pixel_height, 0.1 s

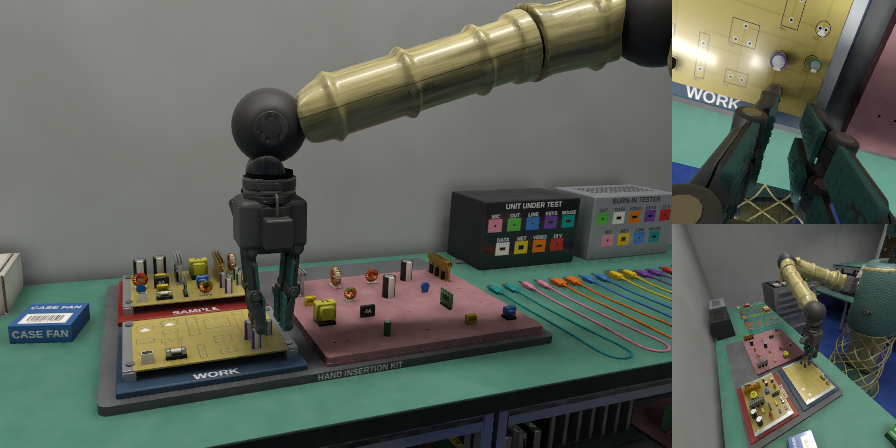R -76 269 647, 0 100 0, 94 0 35, 20. Camera 359, 1 23 97, 100 -3 0

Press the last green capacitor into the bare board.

R302307090500500500514
